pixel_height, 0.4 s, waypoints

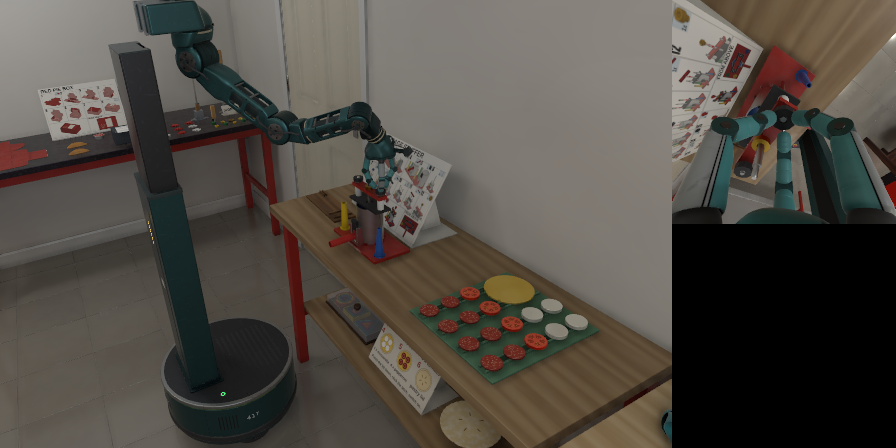R 104 667 1529, -1 100 -1, -85 -1 -53, 23, tips 0 -20 152, 17 10 153, -17 10 153. Base. Camera 906, -2 46 89, 100 5 0

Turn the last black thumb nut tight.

R379186232501440500499t500500501i500499500m500500500 B500500500
